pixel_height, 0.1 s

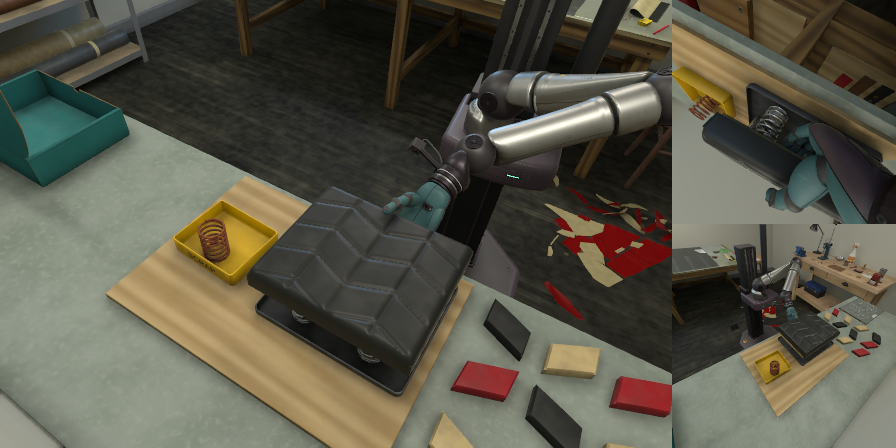R 101 578 538, -71 -28 -65, -20 96 -20, 60, tips 15 9 124, 21 85 125, 4 84 125, -13 86 122, -27 87 109. Base. Camera 689, 3 73 68, 100 -4 0

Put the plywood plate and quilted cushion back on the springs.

R383224111500500500501t500498500i500501500m500502500r500501500l500501500 B500500500
